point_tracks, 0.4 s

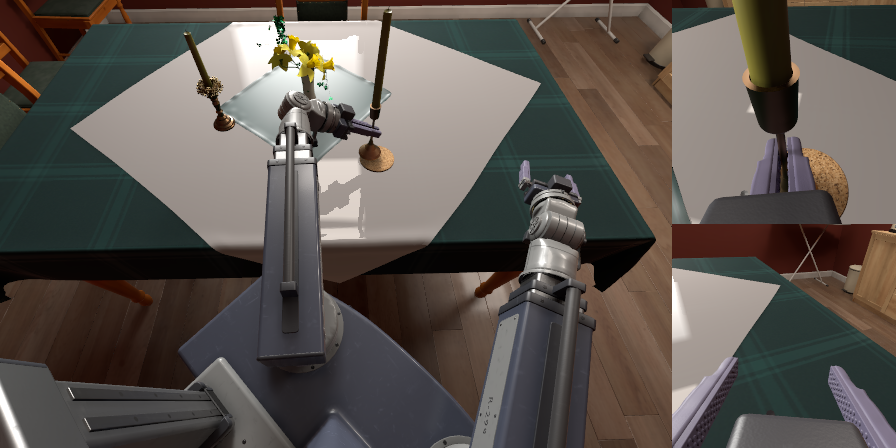R 474 -115 679, 43 -55 72, 89 40 -23, 80. L 105 -246 802, 82 3 57, 30 82 -48, 6. Camera 1417, 0 -51 -86
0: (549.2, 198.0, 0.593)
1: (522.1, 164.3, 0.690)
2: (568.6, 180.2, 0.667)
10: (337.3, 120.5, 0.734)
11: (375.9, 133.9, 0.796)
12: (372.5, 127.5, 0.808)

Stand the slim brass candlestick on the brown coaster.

0: (549.1, 197.9, 0.593)
1: (522.0, 164.2, 0.690)
2: (568.5, 180.1, 0.667)
10: (345.8, 122.6, 0.730)
11: (384.0, 136.5, 0.791)
12: (381.5, 131.2, 0.801)
